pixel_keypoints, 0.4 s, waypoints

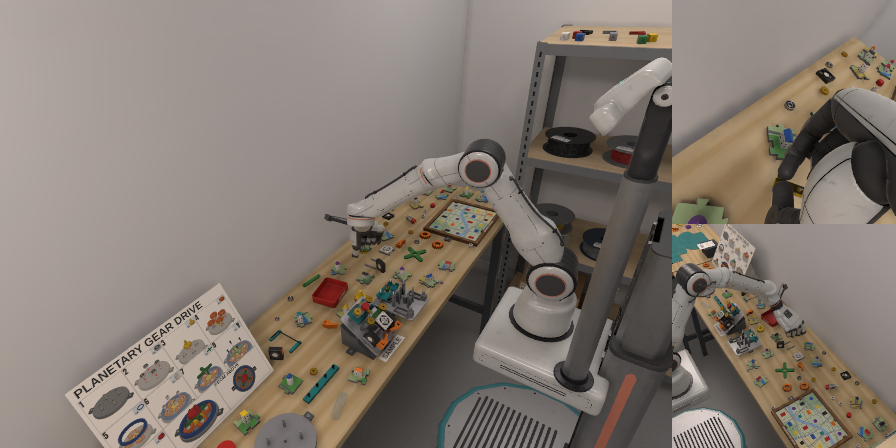R 82 106 1599, -8 82 57, 33 -52 79, 0, tips 24 52 155, 26 78 157, 9 64 89, -14 61 79, -31 60 72. Base. Camera 1004, -8 -84 -54

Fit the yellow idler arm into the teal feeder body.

R531496463527542458526536459t501505498i501495498m500500500r500500500l501499501 B499500500
